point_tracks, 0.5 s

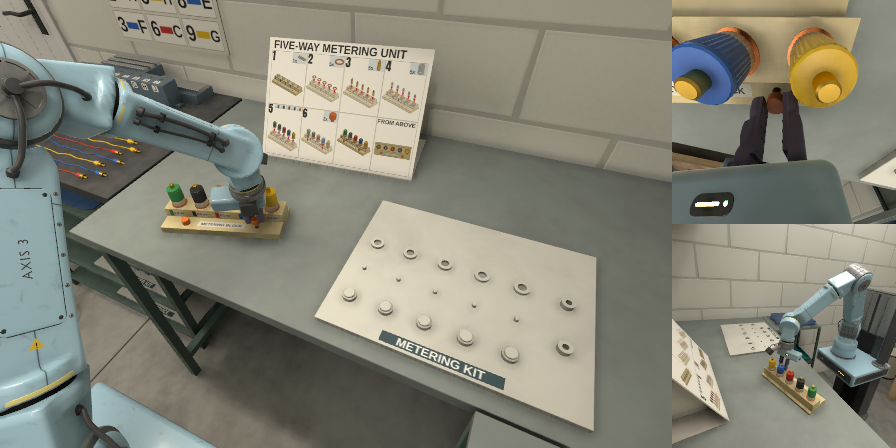R -167 -15 810, 4 57 82, 99 -10 3, 16. Base. Camera 599, -5 -71 -70
0: (244.1, 178.2, 0.712)
1: (248.6, 216.6, 0.810)
2: (265.6, 214.9, 0.811)
base: (0.000, 0.000, 0.000)

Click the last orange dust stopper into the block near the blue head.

0: (244.1, 180.8, 0.718)
1: (250.7, 218.5, 0.816)
2: (264.3, 217.0, 0.816)
